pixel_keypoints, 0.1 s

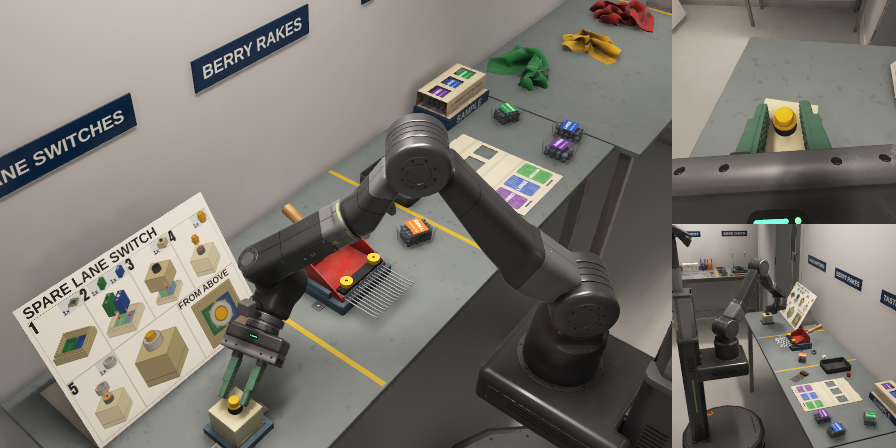R -179 303 1298, -36 90 -25, -91 -27 32, 31. Base. Camera 1183, 0 -75 -66

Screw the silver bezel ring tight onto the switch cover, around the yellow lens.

R424656499 B500500500
